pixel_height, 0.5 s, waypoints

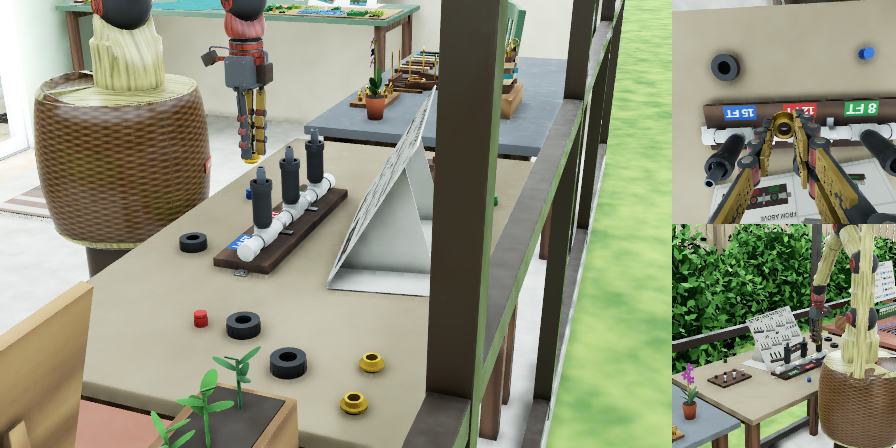R -170 458 1497, -1 100 -2, 35 2 94, 22. Base. Camera 633, 0 38 92, 100 1 0

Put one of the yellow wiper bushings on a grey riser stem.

R309107221501500499491 B500500500
